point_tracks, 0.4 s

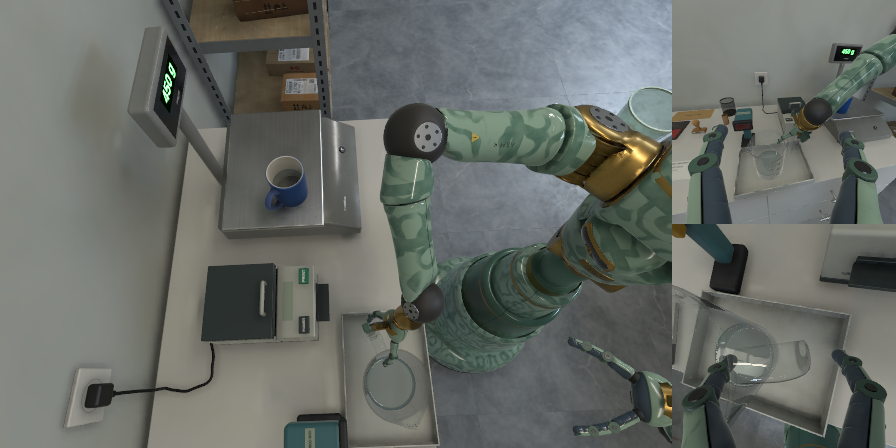R 80 223 689, -32 59 74, -30 -80 51, 75, tips 0 -43 96, 0 43 97. L 292 194 434, -96 -9 26, 19 -91 38, 83, tips 0 50 96, 0 -49 97. Camera 1693, -4 -37 -93
0: (406.1, 313.9, 0.601)
1: (386.1, 364.3, 0.665)
2: (368.2, 316.3, 0.714)
3: (0.000, -0.043, 0.096)
4: (0.000, 0.043, 0.097)
10: (700.4, 406.3, 0.402)
11: (575.0, 340.1, 0.453)
12: (581.0, 432.7, 0.414)
13: (0.000, 0.050, 0.096)
14: (0.000, -0.049, 0.097)

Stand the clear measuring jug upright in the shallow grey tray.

0: (406.8, 313.5, 0.599)
1: (386.6, 364.1, 0.663)
2: (368.7, 316.0, 0.712)
4: (0.000, 0.043, 0.096)
10: (700.6, 406.2, 0.402)
11: (575.2, 340.1, 0.453)
12: (581.3, 432.7, 0.414)
